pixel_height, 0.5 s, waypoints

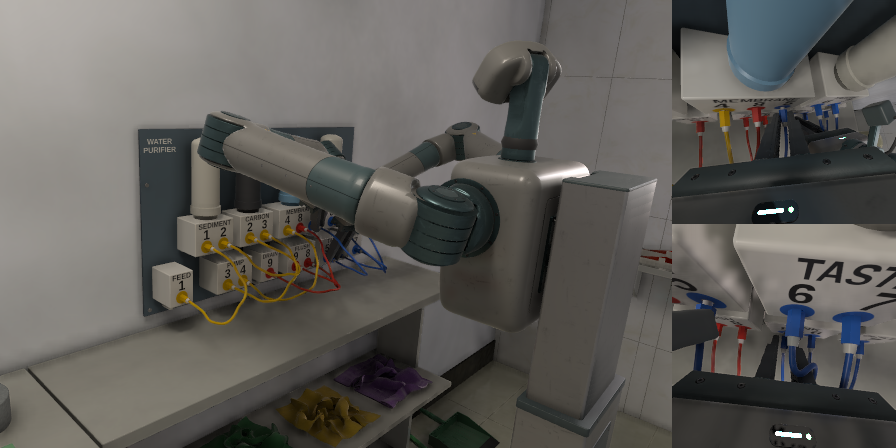R 21 479 1499, -38 89 24, 67 8 74, 19. L -28 371 1441, -7 80 59, 60 -44 67, 14. Camera 590, 2 25 97, 100 -6 0

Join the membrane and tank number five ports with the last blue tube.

R332257107515501512500 L315223219501499501486
